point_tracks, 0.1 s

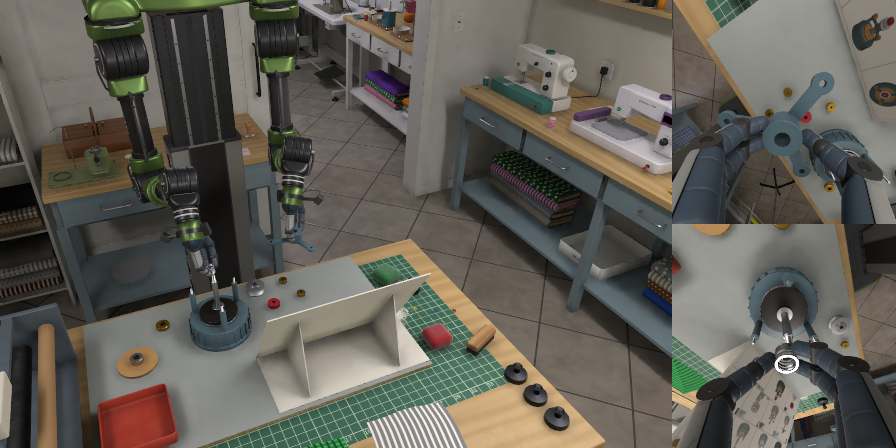R -330 113 1448, 24 79 57, -3 -58 82, 16, tips 0 -16 145, 12 17 146, -12 16 146. L -118 23 1578, 0 82 58, -18 57 -80, 34, tips 0 26 145, 12 -25 147, -12 -25 146. Base. Camera 1971, 0 -83 -55
0: (190.2, 230.3, 1.380)
1: (206.9, 270.9, 1.433)
2: (209.0, 262.1, 1.463)
3: (0.000, -0.016, 0.145)
4: (0.012, 0.017, 0.146)
5: (-0.012, 0.016, 0.146)
10: (291.4, 195.3, 1.508)
11: (291.2, 236.7, 1.556)
12: (295.6, 225.7, 1.599)
13: (0.000, 0.026, 0.145)
14: (0.012, -0.025, 0.147)
15: (-0.012, -0.025, 0.146)
base: (0.000, 0.000, 0.000)

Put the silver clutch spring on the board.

0: (178.5, 239.5, 1.355)
1: (196.3, 278.7, 1.414)
2: (197.8, 273.2, 1.432)
3: (0.000, -0.009, 0.142)
4: (0.012, 0.009, 0.144)
5: (-0.012, 0.010, 0.144)
10: (291.5, 195.2, 1.508)
11: (291.8, 235.1, 1.562)
12: (295.1, 227.2, 1.593)
13: (0.000, 0.012, 0.141)
14: (0.012, -0.015, 0.144)
15: (-0.012, -0.013, 0.143)
